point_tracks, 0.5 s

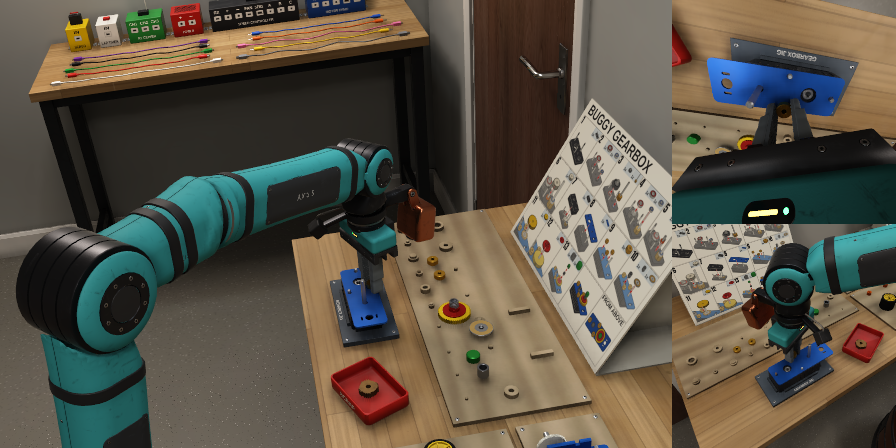R 62 99 1467, 10 85 52, -50 -41 76, 20. Camera 928, -10 -84 -53
0: (365.4, 221.7, 1.404)
1: (377.2, 285.9, 1.452)
2: (364.9, 275.3, 1.482)

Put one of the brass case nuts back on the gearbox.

0: (365.2, 221.4, 1.405)
1: (367.4, 283.1, 1.462)
2: (374.3, 277.2, 1.475)
